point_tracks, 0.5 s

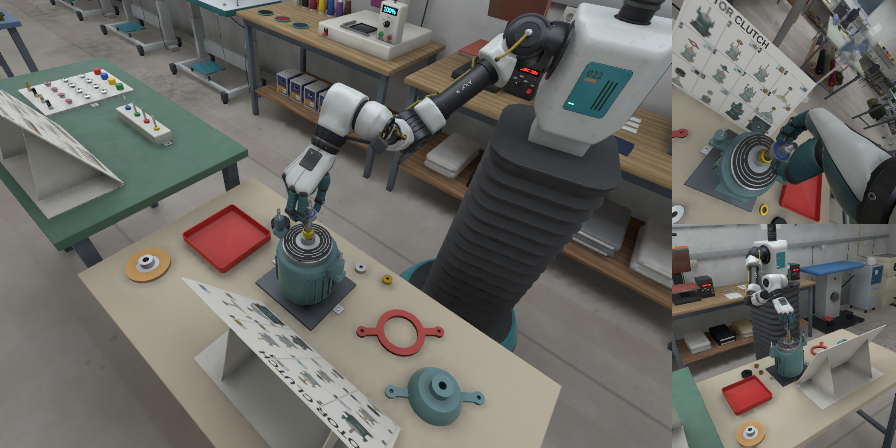R -57 -24 720, -8 70 71, -64 51 -57, 27, tips 16 25 124, 24 67 125, 6 68 126, -10 41 57, -22 41 52. Base. Camera 770, 8 -70 -71
0: (309.9, 164.7, 0.635)
1: (315.7, 206.0, 0.734)
2: (300.2, 217.0, 0.707)
3: (0.016, 0.025, 0.124)
4: (0.024, 0.067, 0.125)
5: (0.006, 0.068, 0.126)
6: (-0.010, 0.041, 0.057)
7: (-0.022, 0.041, 0.052)
base: (0.000, 0.000, 0.000)

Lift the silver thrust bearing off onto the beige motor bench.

0: (306.3, 129.1, 0.607)
1: (310.6, 178.8, 0.701)
2: (299.1, 185.6, 0.683)
3: (0.016, 0.033, 0.123)
4: (0.023, 0.063, 0.125)
5: (0.006, 0.063, 0.124)
6: (-0.011, 0.043, 0.056)
7: (-0.022, 0.042, 0.051)
